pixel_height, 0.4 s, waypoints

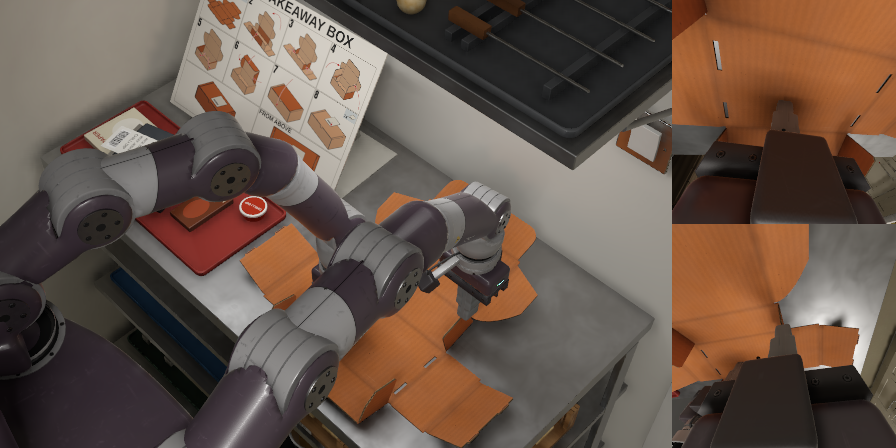R 197 1224 909, 1 100 1, 70 0 -71, 0. L 14 1296 920, 5 99 -11, 70 -12 -71, 0. Base. Camera 1311, 0 75 66, 100 0 0

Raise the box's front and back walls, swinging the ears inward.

R462314080501500499500 L346333005499500501500 B500500500
